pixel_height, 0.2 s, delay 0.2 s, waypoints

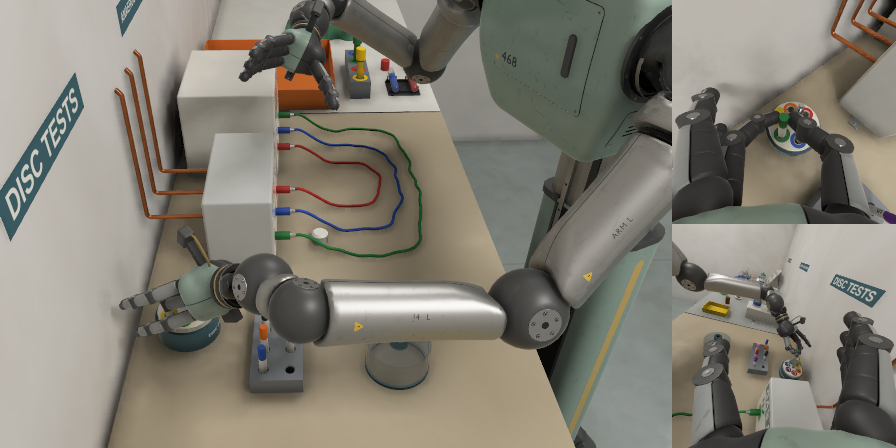R -64 450 949, -9 7 -99, -90 -43 5, 126, tips 0 -75 145, 23 74 147, 0 74 147, -23 74 147. L -228 671 690, -63 57 53, 65 1 76, 6, tips 0 12 144, 23 -78 146, 0 -11 146, -23 -78 146. Base. Camera 790, 1 62 79, 100 -2 0

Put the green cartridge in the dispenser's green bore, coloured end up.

R291082340500500500500 L180297103500499500494t500488495i500500500m500518492r500500500 B500500500
